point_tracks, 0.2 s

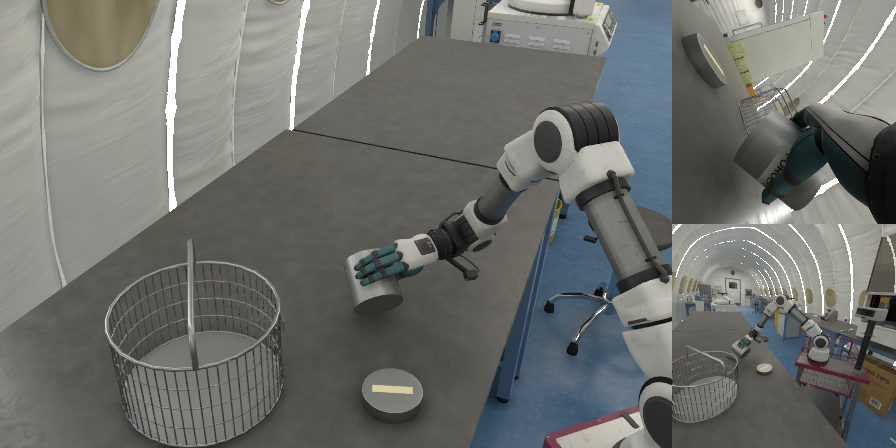R 79 116 1263, -81 52 28, -42 -16 -89, 96, tips 15 -6 125, 21 107 123, 4 104 125, -13 101 122. Camera 831, 1 -86 -51
0: (424.7, 250.3, 1.229)
1: (384.2, 282.6, 1.315)
2: (363.3, 278.0, 1.211)
3: (0.015, -0.006, 0.125)
4: (0.021, 0.107, 0.123)
5: (0.004, 0.104, 0.125)
6: (-0.013, 0.101, 0.122)

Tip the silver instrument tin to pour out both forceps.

0: (420.0, 247.3, 1.240)
1: (381.1, 284.9, 1.313)
2: (360.1, 274.1, 1.228)
3: (0.014, 0.026, 0.127)
4: (0.020, 0.092, 0.127)
5: (0.004, 0.090, 0.126)
6: (-0.012, 0.097, 0.122)
